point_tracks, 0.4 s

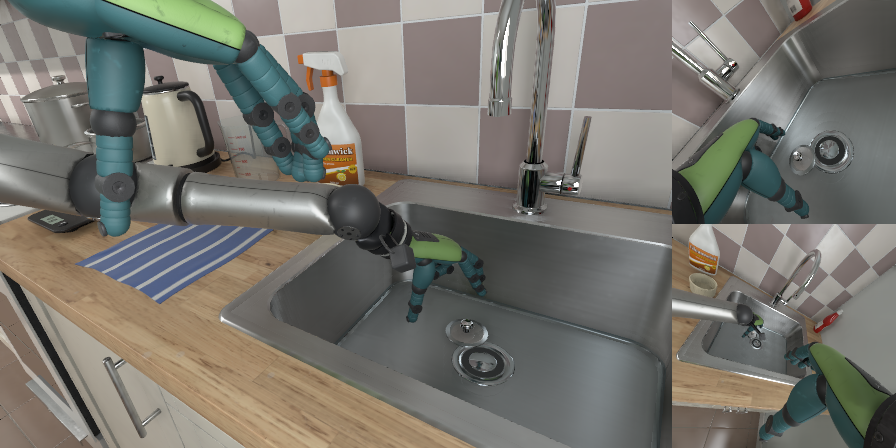R -79 -25 269, 12 89 45, 82 -34 46, 96, tips 15 -12 123, 21 106 124, 4 106 125, -13 107 122, -28 104 102. L 170 117 652, 25 84 47, -92 36 -16, 96, tips 15 12 123, 24 -104 125, 7 -106 125, -10 -40 66, -22 -39 60. Camera 1245, -12 -89 -45
0: (151.7, -35.0, 0.215)
1: (113.9, 214.4, 0.242)
2: (290.0, 159.1, 0.295)
3: (0.015, -0.012, 0.123)
4: (0.021, 0.106, 0.124)
5: (0.004, 0.106, 0.125)
6: (-0.013, 0.107, 0.122)
7: (-0.028, 0.104, 0.102)
10: (434.8, 234.4, 0.595)
11: (411.8, 314.0, 0.642)
12: (477.8, 284.7, 0.661)
13: (0.015, 0.012, 0.123)
14: (0.024, -0.104, 0.125)
15: (0.007, -0.106, 0.125)
16: (-0.010, -0.040, 0.066)
17: (-0.022, -0.039, 0.060)

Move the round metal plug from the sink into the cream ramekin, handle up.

0: (151.7, -35.0, 0.215)
1: (113.9, 214.5, 0.242)
2: (290.1, 159.2, 0.295)
10: (430.7, 230.8, 0.604)
11: (408.4, 309.7, 0.651)
12: (473.2, 280.6, 0.671)
13: (0.015, 0.013, 0.123)
14: (0.024, -0.105, 0.125)
15: (0.006, -0.106, 0.125)
16: (-0.010, -0.040, 0.067)
17: (-0.021, -0.039, 0.060)
